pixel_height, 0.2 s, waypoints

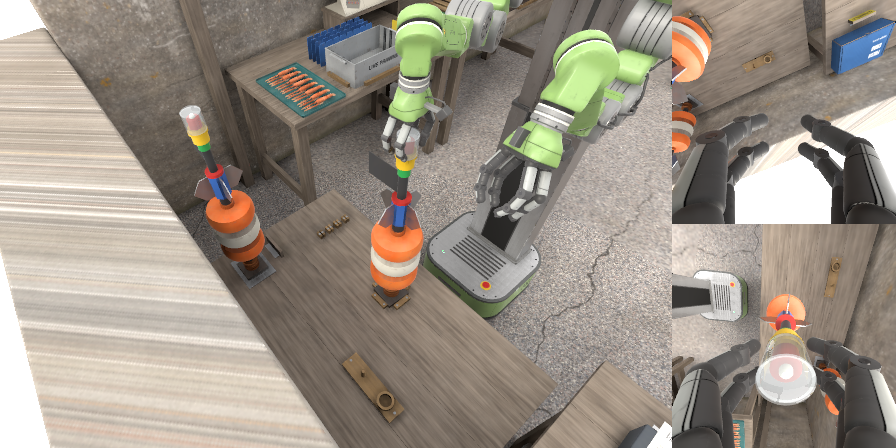R 130 566 690, 1 100 1, -70 1 -71, 51, tips 18 -33 147, 18 33 147, -18 33 146, -18 -32 147. L 264 528 466, -40 83 -39, 32 -28 -91, 35, tips 18 26 147, 18 -25 147, -18 -25 146, -18 25 146. Base. Camera 1235, -4 77 64, 100 6 0

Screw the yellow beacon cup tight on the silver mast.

R406146663500446500501t500501500i500500500m500501500r500499500 L497204707500500500499i500500500m500500500r500500500 B500500500
